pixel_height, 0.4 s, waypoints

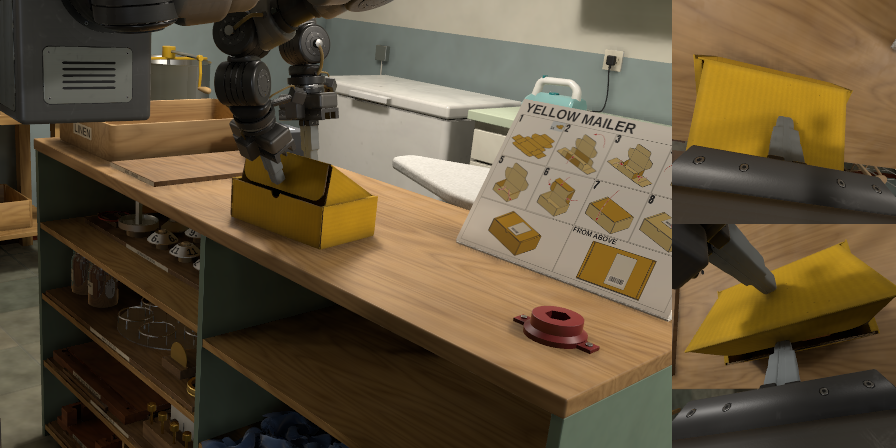R -79 346 1432, 28 83 49, 73 15 -67, 0. L -20 325 1498, 13 98 -12, 73 -18 -67, 0. Base. Camera 454, 2 29 96, 100 -8 0

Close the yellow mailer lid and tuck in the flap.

R275172117497499503500 L307164117500500501500 B500500500
